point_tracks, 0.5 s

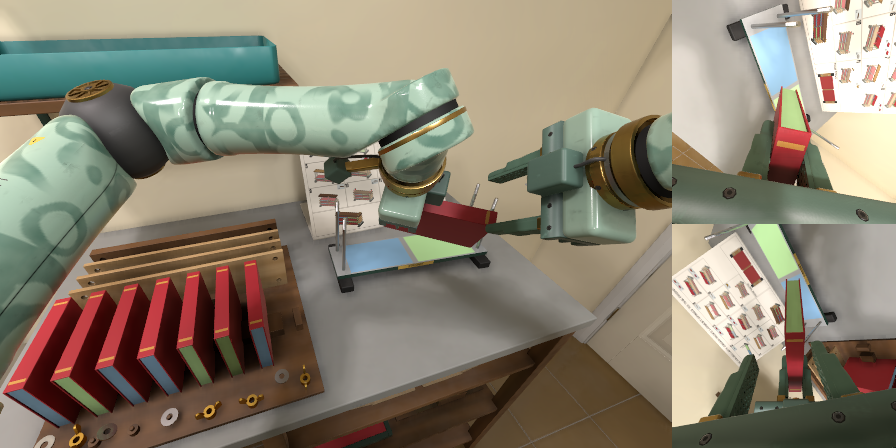R 202 -27 353, -24 13 96, -13 98 -16, 56. L 106 -22 443, 17 31 94, 30 -92 25, 22. Base. Head 18 37. Camera 512, 0 -80 -60
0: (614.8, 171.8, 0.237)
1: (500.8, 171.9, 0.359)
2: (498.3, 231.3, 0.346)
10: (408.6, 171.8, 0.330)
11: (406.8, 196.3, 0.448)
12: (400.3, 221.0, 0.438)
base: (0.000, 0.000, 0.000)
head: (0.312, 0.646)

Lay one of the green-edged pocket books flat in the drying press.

0: (567.0, 177.2, 0.271)
1: (477.1, 177.0, 0.393)
2: (474.0, 231.1, 0.379)
10: (428.1, 174.4, 0.313)
11: (416.2, 197.6, 0.431)
12: (414.9, 210.5, 0.427)
head: (0.314, 0.646)
